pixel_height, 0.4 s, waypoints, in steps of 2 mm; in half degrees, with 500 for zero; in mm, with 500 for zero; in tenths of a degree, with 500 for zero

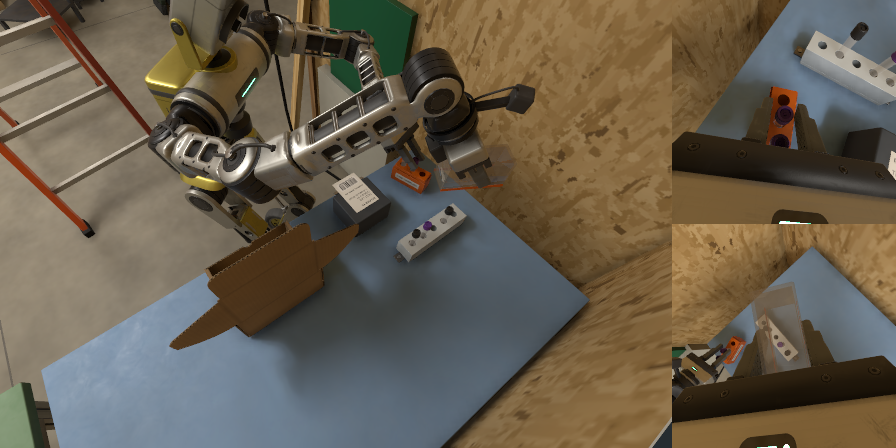R 233 423 353, 57 82 6, 10 0 -100, 44. L 225 711 619, 58 69 -44, -60 0 -80, 29. Base. Camera 1656, 0 86 50, 100 1 0

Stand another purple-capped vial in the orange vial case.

R467168618499500500490 L415156481499501499500 B500500500
